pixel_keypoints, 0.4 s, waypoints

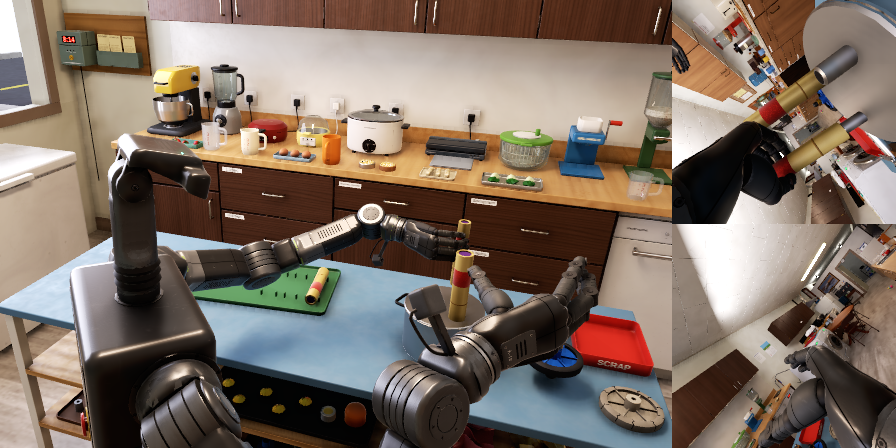R 225 56 635, 25 -49 84, 94 -7 -33, 96, tips 15 -12 123, 21 106 124, 4 106 125, -13 107 122, -28 104 102. L 299 56 1310, 97 2 25, -21 -43 88, 22, tips 15 -29 123, 21 -66 125, 4 -66 125, -12 -66 122, -27 -64 110. Base. Camera 821, 3 -92 -40

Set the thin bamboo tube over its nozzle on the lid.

R694670501639573501742566501 L575541504619537499623545509t500467486i499519494m501510496r500506498l500500500 B500500500
